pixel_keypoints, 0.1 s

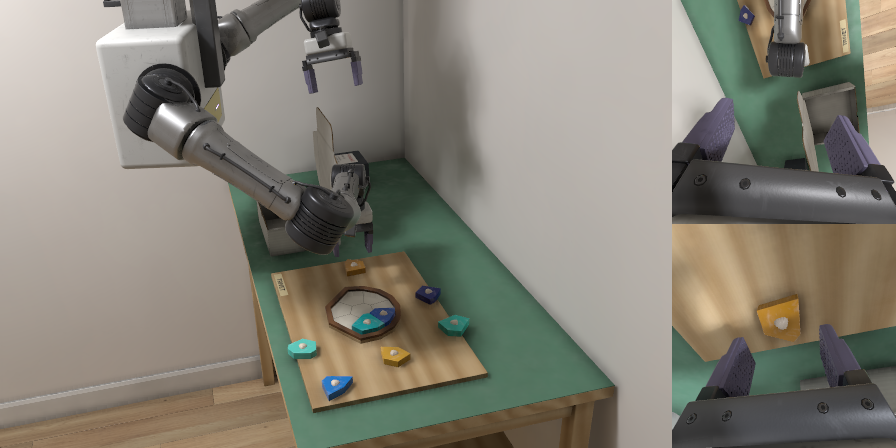R 38 55 1672, 5 89 45, -98 12 -13, 68. L -2 -309 1548, 18 96 21, -95 11 31, 94. Base. Camera 877, -5 -89 -45

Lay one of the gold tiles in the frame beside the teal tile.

R514472504532535504499542504 L489207500 B500500500
